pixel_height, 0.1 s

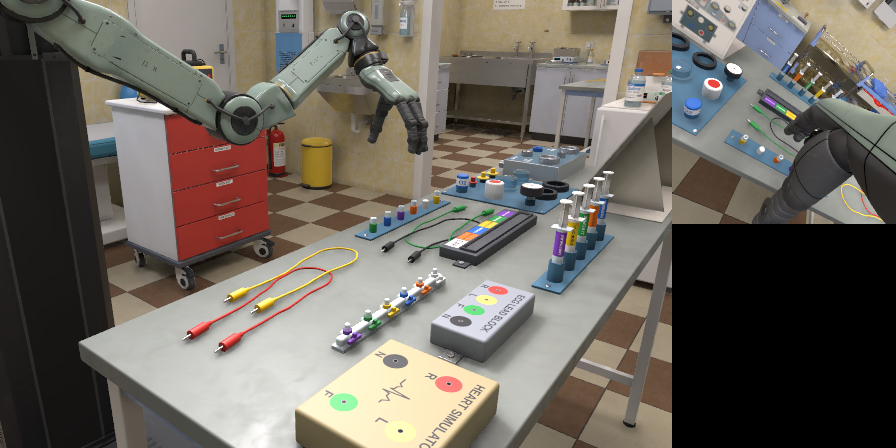R 136 228 1215, 0 100 0, 72 0 -70, 115, tips 19 -13 148, 27 125 149, 5 126 150, -16 126 145. Base. Camera 375, 0 33 94, 100 -1 0

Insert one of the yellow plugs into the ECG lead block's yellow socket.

R395148129i500500500 B500500500
